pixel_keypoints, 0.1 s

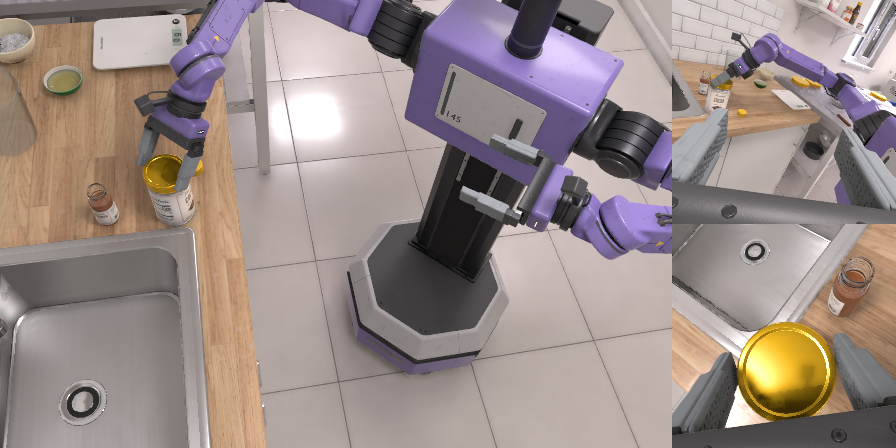R -320 -98 1149, -40 83 39, -82 -51 26, 83. L 228 -85 962, -85 -44 29, 51 -80 31, 94. Camera 1079, 6 -53 -85

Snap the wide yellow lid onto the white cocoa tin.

R346335499346440503309403501 L719466500
